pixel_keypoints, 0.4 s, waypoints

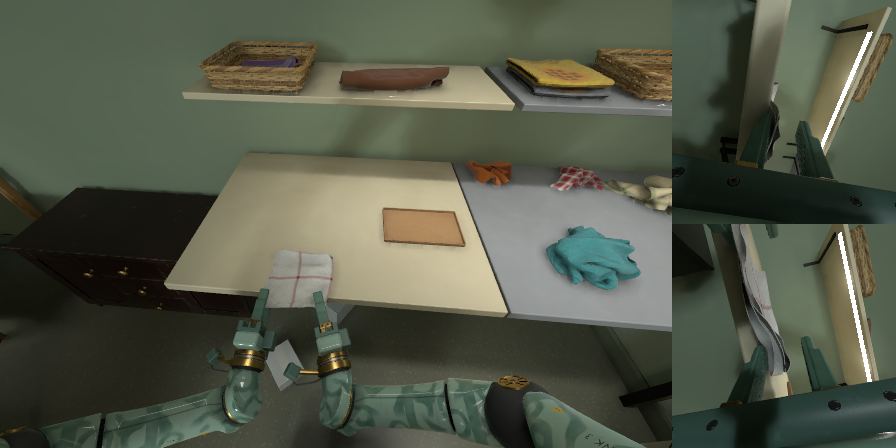R -40 181 615, -25 -76 60, 1 -62 -79, 38. L -167 174 625, 9 -78 61, -1 -62 -79, 28. Base. Head 6 46. Camera 1407, 0 -70 -72

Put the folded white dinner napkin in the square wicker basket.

R493704493481624484480613478 L415695499426606486431616490 B500500500
